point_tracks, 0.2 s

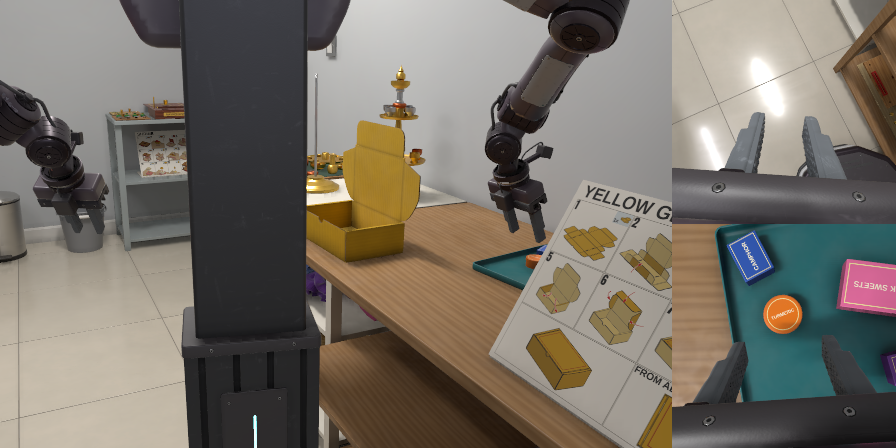R 395 14 1269, 35 82 45, 48 26 -84, 63. L -470 4 1160, 1 66 75, 100 4 -5, 32. Base. Camera 456, 2 -96 -28
0: (512.5, 180.5, 1.215)
1: (510.9, 224.4, 1.304)
2: (540.5, 235.2, 1.234)
10: (65.8, 179.5, 1.070)
11: (100.7, 225.4, 1.159)
12: (73.8, 224.4, 1.161)
base: (0.000, 0.000, 0.000)

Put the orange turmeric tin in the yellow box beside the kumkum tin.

0: (515.7, 189.1, 1.226)
1: (513.9, 232.1, 1.315)
2: (543.5, 243.1, 1.245)
10: (65.7, 179.6, 1.070)
11: (100.6, 225.4, 1.159)
12: (73.8, 224.4, 1.161)
